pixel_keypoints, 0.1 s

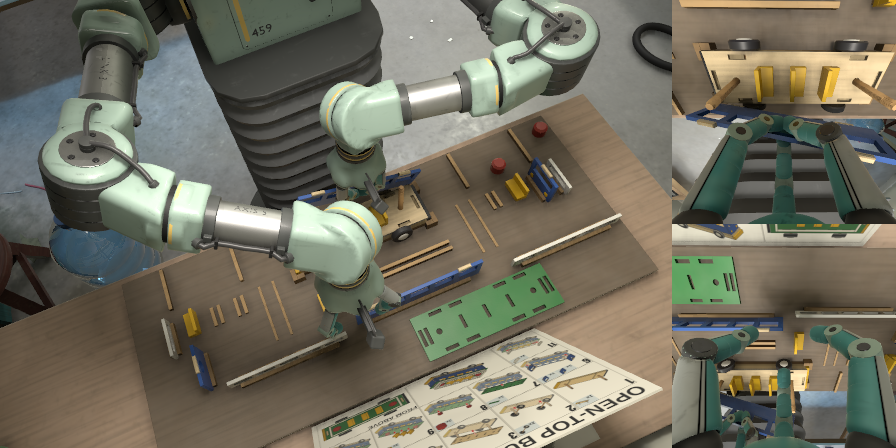R 27 125 791, 9 44 89, -99 -8 14, 65, tips 0 -41 147, 36 21 146, -35 20 147. L 37 -61 911, 5 36 93, -60 75 -26, 0, tips 0 6 146, 6 -4 145, -6 -4 145. Base. Camera 914, -9 -44 -89

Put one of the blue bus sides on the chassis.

R511579500538622502494616499t500512500i490494500m510494500 L518391485t500490494i486508490m514508491 B500500500
